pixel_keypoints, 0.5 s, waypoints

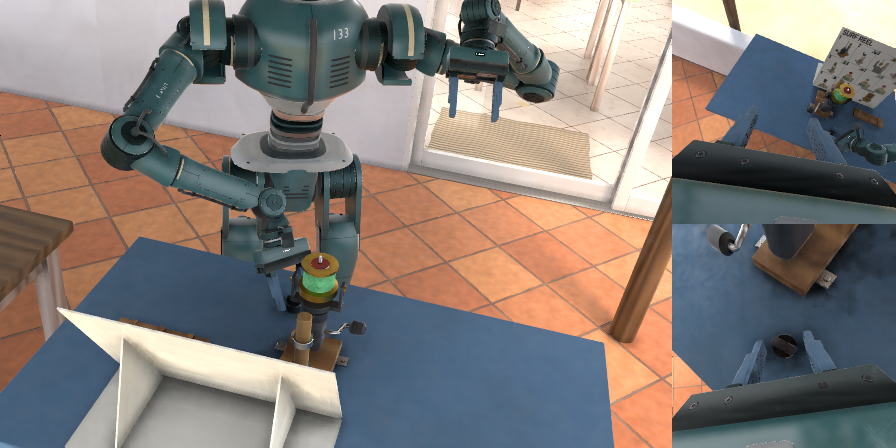R -88 158 1454, 24 97 9, -83 25 -50, 52. L 259 -209 1312, -10 97 -21, -99 -10 1, 68. Base. Camera 970, 9 -83 -56

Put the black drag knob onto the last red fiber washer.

R443535505472610504442626505 B500500500
